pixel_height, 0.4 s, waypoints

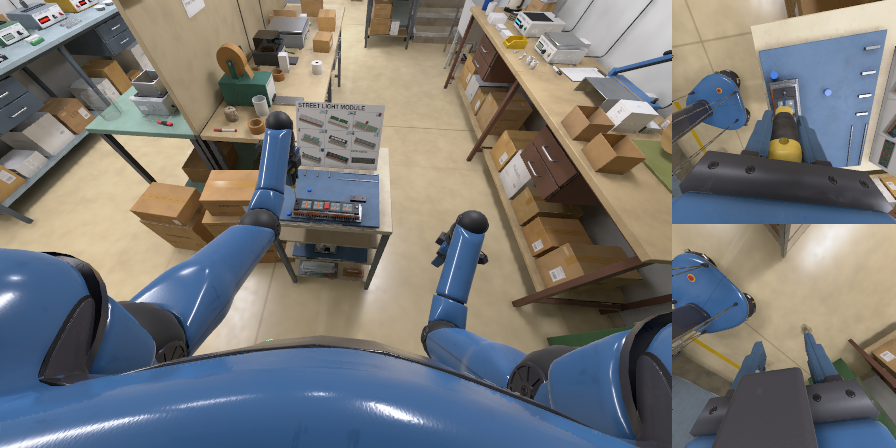R 376 747 333, 0 100 0, 64 0 77, 56. L -167 622 597, -1 100 0, 41 1 91, 33. Base. Camera 845, 0 84 54, 100 0 0

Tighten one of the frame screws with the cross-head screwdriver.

R439256098 L291178225500505499468 B500500500
